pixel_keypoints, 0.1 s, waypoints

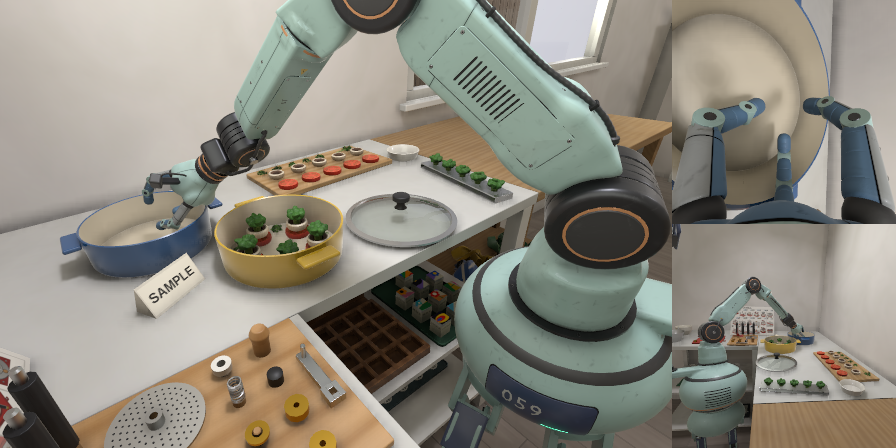R -353 -26 747, -76 48 43, -19 -80 57, 51, tips 0 -33 146, 29 17 147, -30 17 147. Base. Camera 395, -4 -87 -48

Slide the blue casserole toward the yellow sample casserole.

R371432512335500508338457513t500499500i500500500m494500500 B500500500
